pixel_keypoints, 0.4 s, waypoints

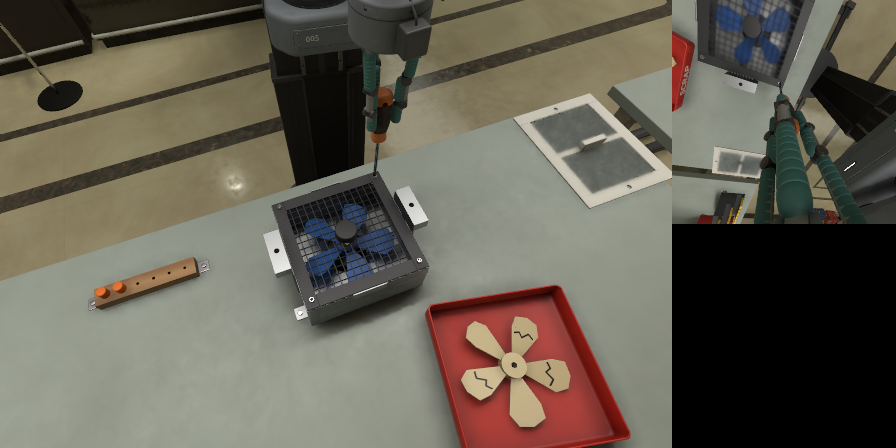R 70 -175 601, 4 50 86, -99 -9 9, 33. Base. Camera 687, -4 -50 -86

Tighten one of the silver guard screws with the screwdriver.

R550234498551350486537324511 B500500500
